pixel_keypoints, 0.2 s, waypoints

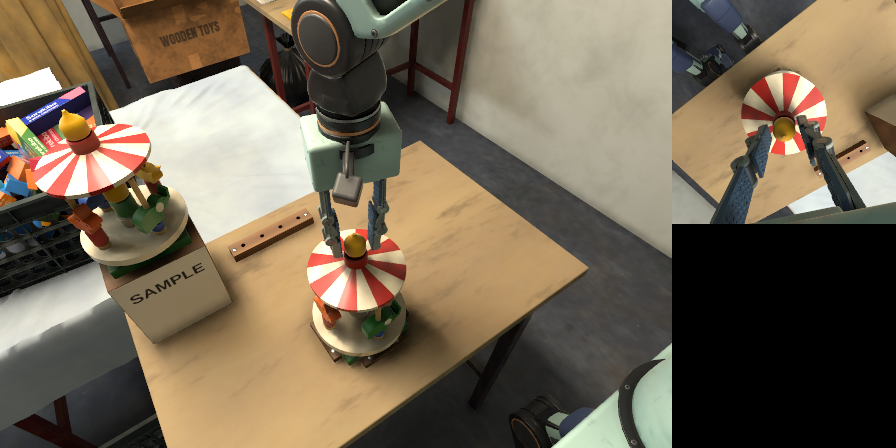R 25 18 556, 7 66 75, -97 21 -10, 40. Base. Camera 656, -7 -66 -75

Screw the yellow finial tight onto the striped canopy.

R513417501534503514500536485
